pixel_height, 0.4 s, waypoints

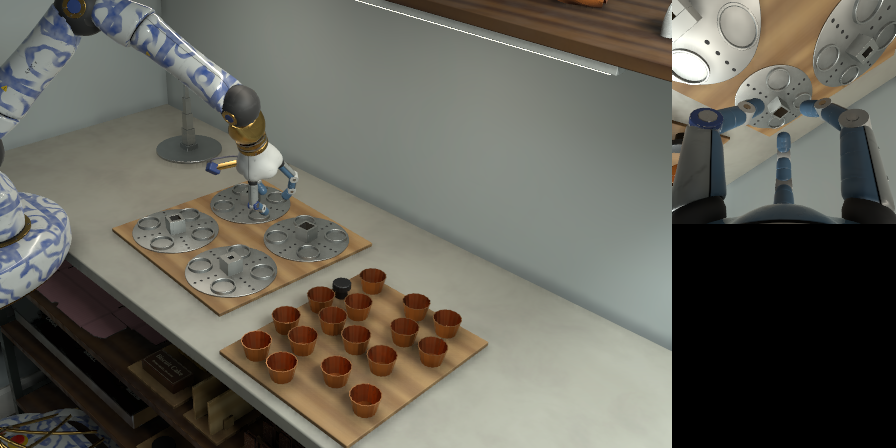R -103 790 1456, 19 92 34, 34 -39 86, 45, tips 0 -34 146, 25 15 145, -25 14 145. Base. Camera 917, 2 50 86, 100 -4 0

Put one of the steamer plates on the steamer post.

R300215076512533499512t500496501i506504501m494504501 B500500500
